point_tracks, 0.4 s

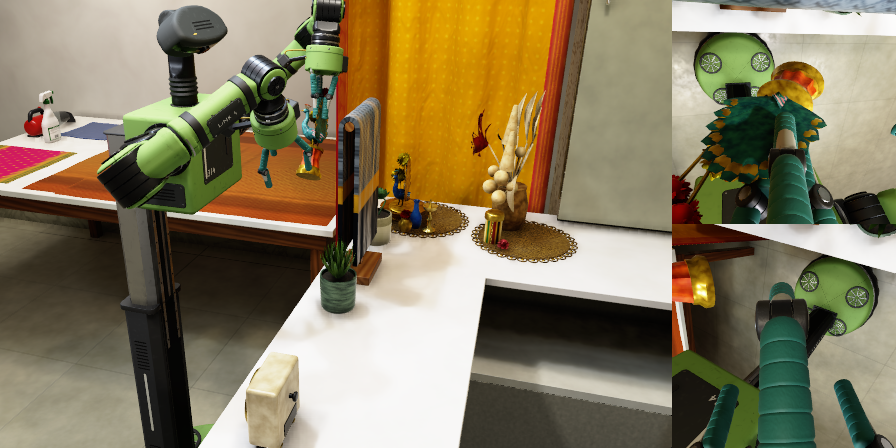R -106 -113 1264, 9 62 78, 46 67 -58, 88. L -36 -249 1405, -8 98 16, 26 17 -95, 9. Camera 694, 0 -92 -39
0: (273.1, 123.2, 1.171)
1: (272.1, 151.1, 1.296)
2: (293.8, 184.1, 1.233)
10: (323.2, 58.1, 1.386)
11: (320.4, 112.8, 1.391)
12: (317.3, 112.7, 1.419)

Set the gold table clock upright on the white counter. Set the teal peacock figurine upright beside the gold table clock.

0: (280.1, 98.2, 1.245)
1: (288.0, 117.8, 1.375)
2: (300.6, 153.8, 1.318)
10: (323.2, 57.6, 1.387)
11: (319.8, 112.2, 1.396)
12: (317.7, 112.2, 1.415)
